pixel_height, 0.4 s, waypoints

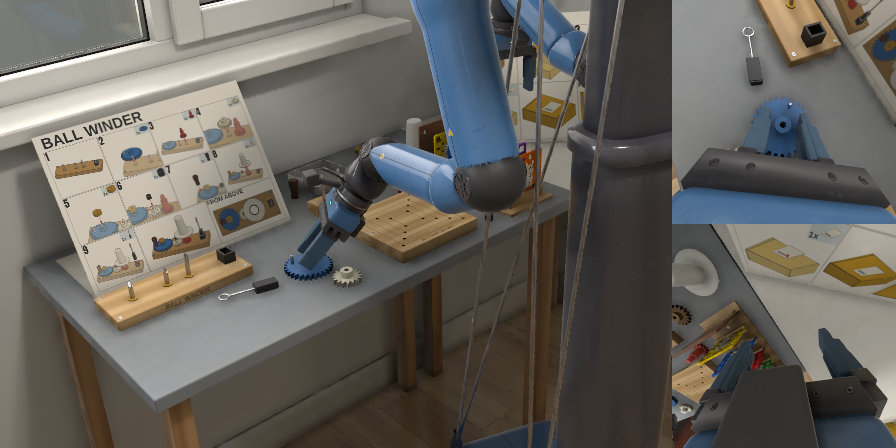R 328 611 1791, 0 100 0, 95 0 33, 94. L -105 747 1349, -64 77 -5, -8 0 100, 37. Base. Camera 776, -3 45 89, 100 7 0

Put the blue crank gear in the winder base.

L306253029500500500463 B500500500
